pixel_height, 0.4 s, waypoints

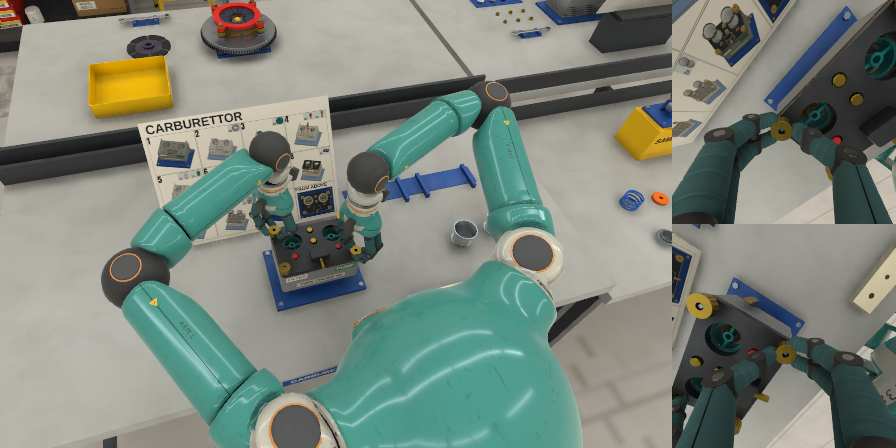R 86 799 536, 0 100 1, 79 0 -61, 12, tips 0 -15 145, 12 14 146, -12 14 146. L -86 801 579, -1 100 1, 84 2 -55, 13, tips 0 15 145, 12 -15 147, -12 -14 147. Base. Camera 932, 5 80 60, 100 -6 0

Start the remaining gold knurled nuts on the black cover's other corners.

R355249132500607500488t500514494i500489496m500490497 L273229131498609499487t500486494i500510496m500511496 B500500500
